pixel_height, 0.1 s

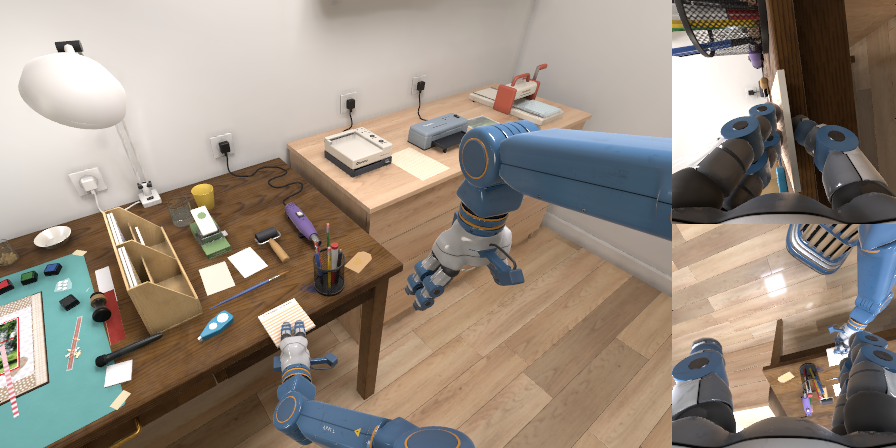R 191 421 384, 0 100 0, -97 0 -24, 115, tips 0 -72 116, 15 70 117, -15 70 117. L -99 741 517, -15 21 97, 3 98 -20, 4, tips 0 15 117, 15 -12 121, -15 -11 121. Camera 748, 0 62 78, 100 0 0

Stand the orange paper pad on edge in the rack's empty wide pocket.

R460282326 L293333007500500500496t500494496i500505497m500504498
